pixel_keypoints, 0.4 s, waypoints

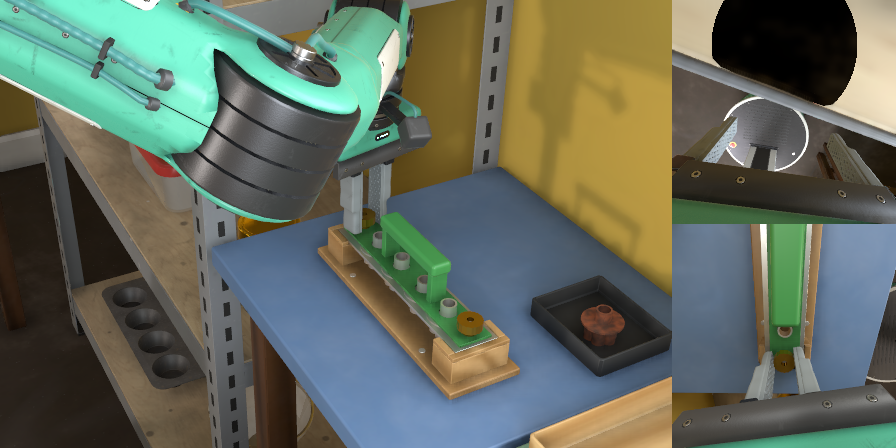R 31 -9 1127, 0 84 54, -78 34 -52, 23. L -255 -144 1151, -1 84 55, 62 43 -65, 110. Base. Camera 666, 0 -84 -55

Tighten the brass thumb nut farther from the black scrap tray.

R529335501542488488512481516 L255148500298334500241273500 B500500500
